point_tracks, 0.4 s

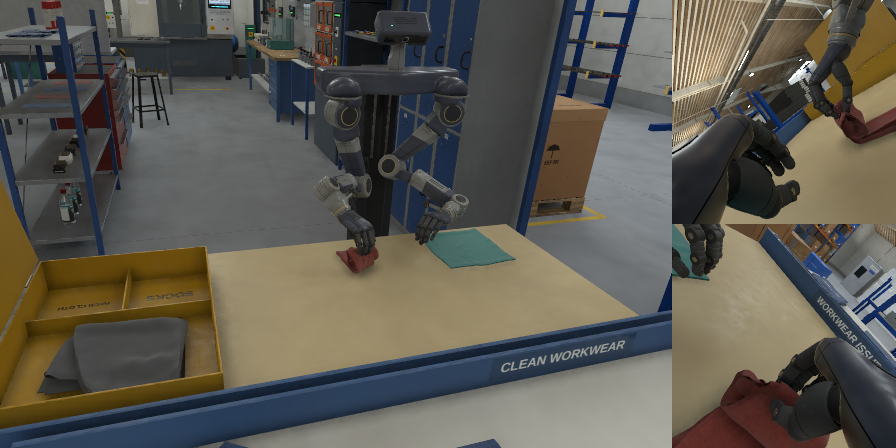R 93 85 1613, 14 95 28, 76 8 -64, 7, tips 16 38 123, 21 61 125, 4 60 125, -13 57 122, -28 58 109. L 290 52 1688, -48 84 -23, 41 45 80, 12, tips 15 -33 124, 21 -60 125, 4 -60 125, -13 -61 122, -28 -63 109. Base. Camera 809, 4 -91 -41
0: (358.9, 213.9, 1.580)
1: (360.2, 248.5, 1.622)
2: (366.8, 249.4, 1.604)
3: (0.016, 0.038, 0.123)
4: (0.021, 0.061, 0.125)
5: (0.004, 0.060, 0.125)
6: (-0.013, 0.057, 0.122)
7: (-0.028, 0.058, 0.109)
10: (435.0, 209.0, 1.715)
11: (420.8, 240.3, 1.701)
12: (418.3, 236.3, 1.675)
13: (0.015, -0.033, 0.124)
14: (0.021, -0.060, 0.125)
15: (0.004, -0.060, 0.125)
16: (-0.013, -0.061, 0.122)
17: (-0.028, -0.063, 0.109)
base: (0.000, 0.000, 0.000)

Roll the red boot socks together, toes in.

0: (347.8, 212.8, 1.611)
1: (356.7, 247.6, 1.633)
2: (361.3, 246.9, 1.619)
3: (0.017, 0.045, 0.120)
4: (0.020, 0.054, 0.123)
5: (0.004, 0.057, 0.124)
10: (434.9, 208.9, 1.715)
11: (420.8, 240.3, 1.701)
12: (418.3, 236.3, 1.675)
16: (-0.013, -0.060, 0.122)
17: (-0.027, -0.063, 0.109)
